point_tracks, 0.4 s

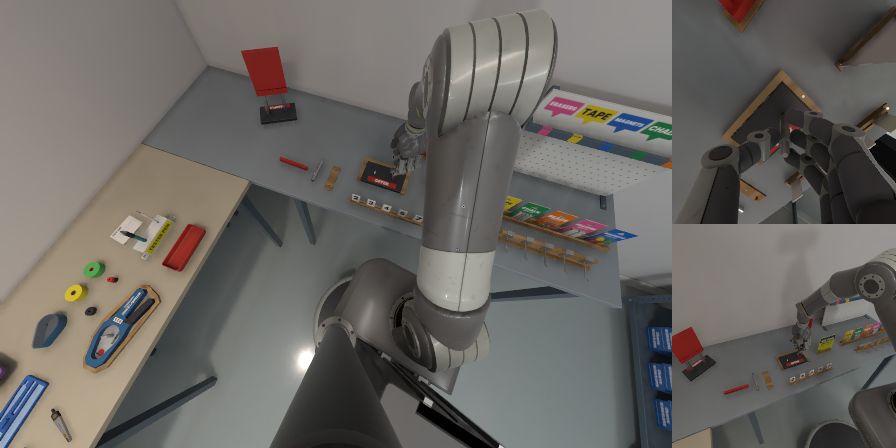R 238 -224 841, 0 36 93, 34 88 -34, 12, tips 0 -17 176, 30 10 176, 0 18 178, -30 11 176. Base. Camera 815, 0 -36 -93
0: (408.0, 141.0, 0.729)
1: (396.4, 160.1, 0.847)
2: (400.2, 166.8, 0.836)
3: (0.000, -0.017, 0.176)
4: (0.030, 0.010, 0.176)
5: (0.000, 0.018, 0.178)
6: (-0.030, 0.011, 0.176)
base: (0.000, 0.000, 0.000)

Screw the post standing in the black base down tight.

0: (407.9, 141.2, 0.729)
1: (393.8, 160.5, 0.846)
2: (402.8, 166.9, 0.836)
3: (0.000, -0.023, 0.176)
4: (0.030, 0.017, 0.176)
5: (0.000, 0.022, 0.178)
6: (-0.030, 0.017, 0.176)
